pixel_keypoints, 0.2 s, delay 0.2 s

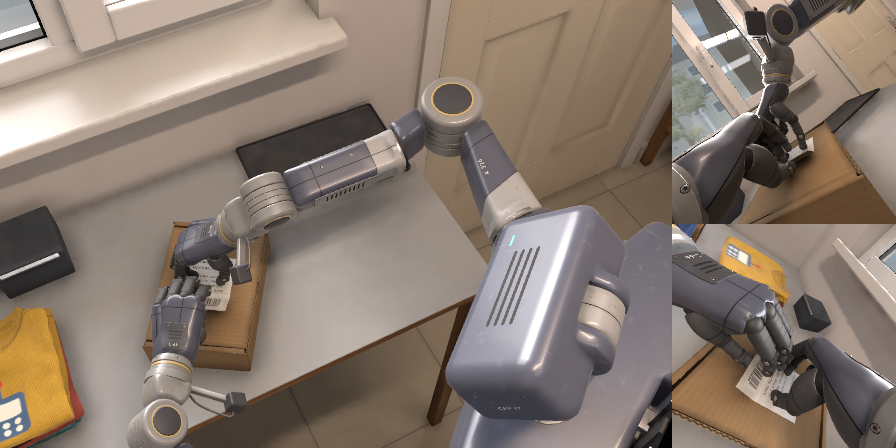R -214 90 1217, -1 57 82, -100 -7 3, 29, tips 15 24 124, 24 69 125, 6 69 125, -10 40 66, -22 39 60. L -214 124 1181, 4 -22 97, -5 97 23, 16, tips 15 -30 124, 21 -61 125, 4 -61 125, -13 -62 122, -28 -64 109. Base. Camera 1142, 0 -56 -83

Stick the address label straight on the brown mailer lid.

R361522506388583505355579506t500500500i500503501m500501500r500500500l500500500 L341671482360657486361601481t501516499i500487500m500487500r500490500l500487500 B500500500
